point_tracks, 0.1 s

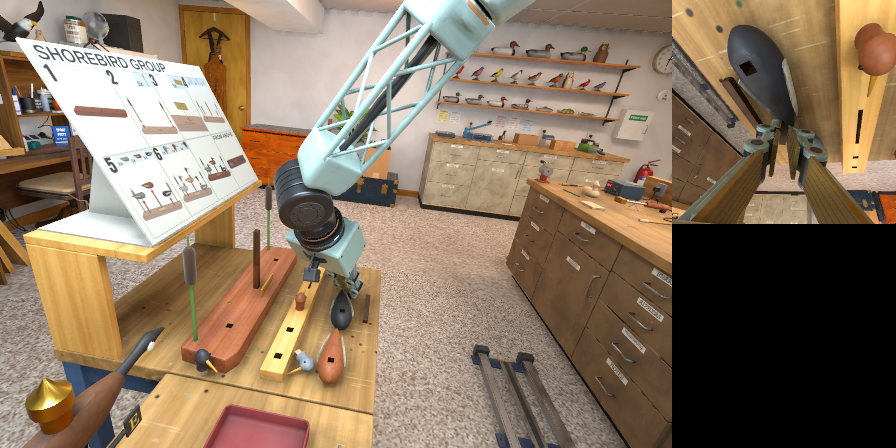R 34 149 780, 25 58 78, -84 -27 47, 11. Camera 1254, 9 -92 -37
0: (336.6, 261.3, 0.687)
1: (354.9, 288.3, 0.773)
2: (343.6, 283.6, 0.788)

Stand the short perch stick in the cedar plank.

0: (336.8, 261.1, 0.687)
1: (353.0, 287.3, 0.775)
2: (345.7, 284.3, 0.785)
